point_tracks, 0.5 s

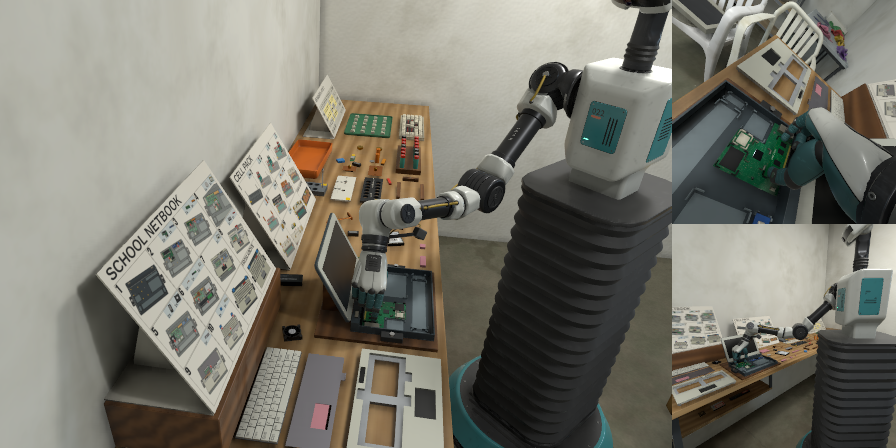R 91 201 1207, -4 87 50, -14 49 -86, 31, tips 16 13 124, 15 73 125, 6 44 74, -10 40 65, -21 39 59. Base. Camera 810, 3 -87 -50
0: (377.7, 266.3, 1.148)
1: (374.3, 301.8, 1.229)
2: (372.7, 315.4, 1.185)
3: (0.016, 0.013, 0.124)
4: (0.015, 0.073, 0.125)
5: (0.006, 0.044, 0.074)
6: (-0.010, 0.040, 0.065)
7: (-0.021, 0.039, 0.059)
base: (0.000, 0.000, 0.000)

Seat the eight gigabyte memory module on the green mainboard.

0: (378.5, 254.8, 1.136)
1: (375.4, 292.4, 1.213)
2: (374.1, 303.4, 1.178)
3: (0.016, 0.020, 0.124)
4: (0.016, 0.071, 0.124)
5: (0.006, 0.044, 0.069)
6: (-0.010, 0.040, 0.060)
7: (-0.020, 0.040, 0.055)
